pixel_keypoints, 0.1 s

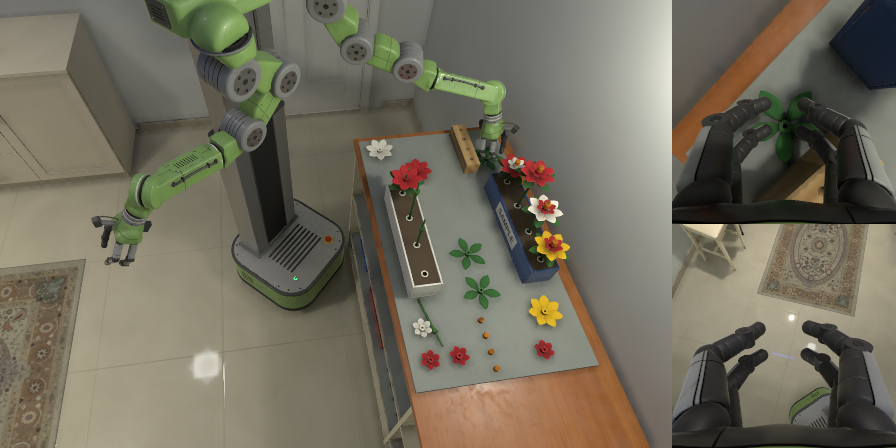R -602 78 1237, -58 63 52, -41 -78 48, 40, tips 18 -28 146, 18 28 147, -18 28 147, -18 -28 147. L 576 -259 1670, 26 68 69, -61 66 -43, 28, tips 18 22 147, 18 -22 147, -18 -22 147, -18 22 147. Base. Camera 1314, 2 -53 -85

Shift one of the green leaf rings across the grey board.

R294500500281557498277526501i500500500m500500500r500500500 L654357504651404503658389506t500500500i500500500m500501500r500501500 B500500500
